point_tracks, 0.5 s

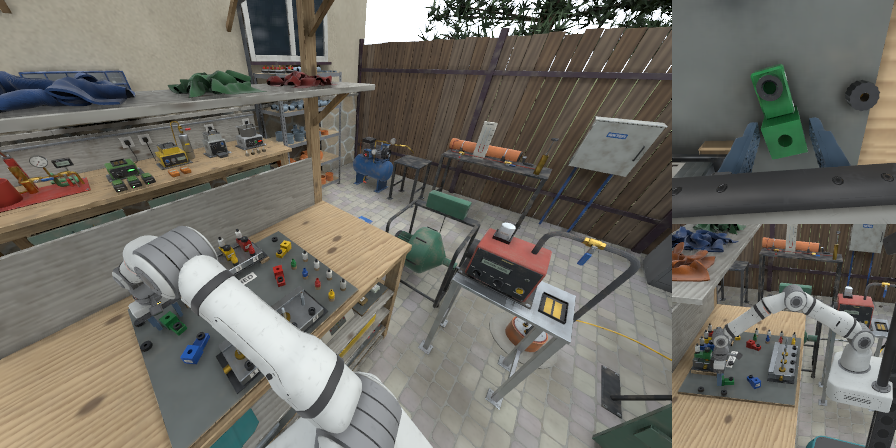R -550 314 743, -1 81 59, -63 45 -63, 52. Base. Camera 728, 0 -81 -58
0: (151.3, 295.6, 0.673)
1: (179.9, 310.6, 0.766)
2: (156.0, 326.3, 0.720)
base: (0.000, 0.000, 0.000)

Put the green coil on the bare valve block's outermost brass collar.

0: (151.1, 295.5, 0.672)
1: (175.5, 313.3, 0.757)
2: (160.6, 323.0, 0.729)
